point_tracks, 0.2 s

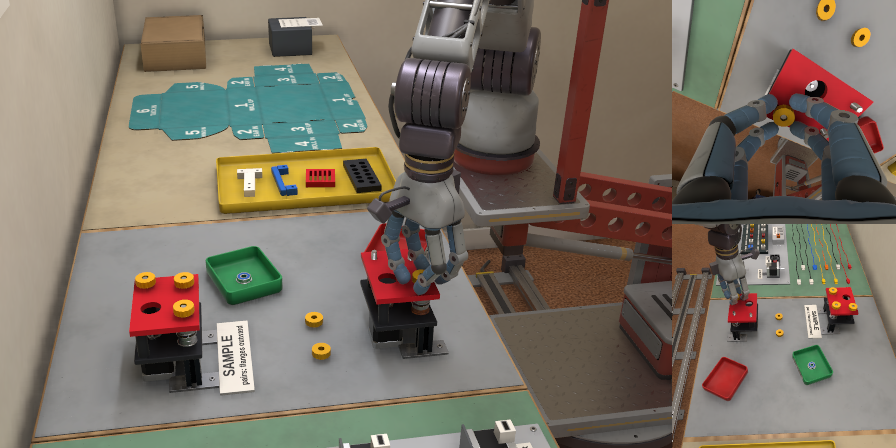R 113 65 1066, 0 86 51, -63 -39 67, 13, tips 18 -15 147, 18 14 146, -18 15 147, -18 -15 146. Camera 1502, 0 -87 -50
0: (426.0, 192.2, 1.005)
1: (430.1, 278.1, 1.055)
2: (412.5, 267.3, 1.077)
3: (0.018, -0.015, 0.147)
4: (0.018, 0.014, 0.146)
5: (-0.018, 0.015, 0.147)
6: (-0.018, -0.015, 0.146)

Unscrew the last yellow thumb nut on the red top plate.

0: (426.2, 191.9, 1.005)
1: (424.4, 279.1, 1.052)
2: (418.0, 266.0, 1.079)
3: (0.018, -0.013, 0.147)
4: (0.018, 0.013, 0.146)
5: (-0.018, 0.013, 0.147)
6: (-0.018, -0.014, 0.147)
